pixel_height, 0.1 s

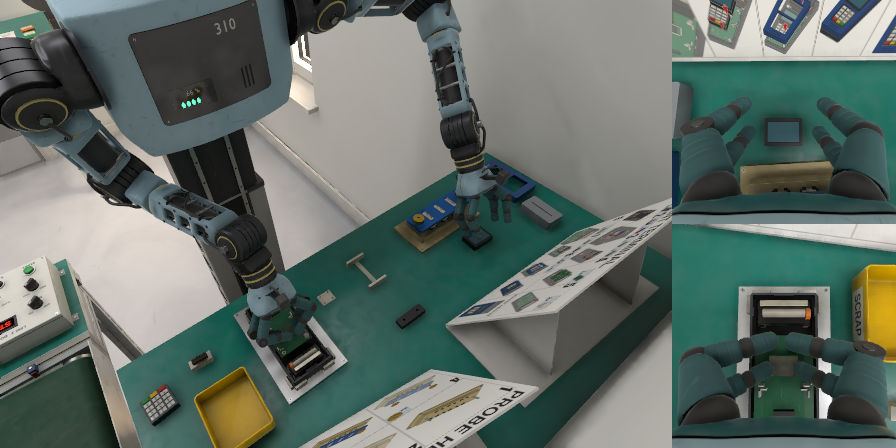R -122 697 356, 32 84 -43, -80 0 -60, 4, tips 19 -12 106, 19 8 104, -19 18 109, -19 -19 109. L 300 673 608, 31 82 -49, -84 0 -54, 67, tips 19 42 131, 19 -42 131, -19 -42 131, -19 42 131. Base. Camera 741, -4 73 68, 100 6 0

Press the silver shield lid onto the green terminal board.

R292339037500500500501t500500500i500500500m500490494r500511493 L486224068500500500501i500500500m500500500r500500500 B500500500
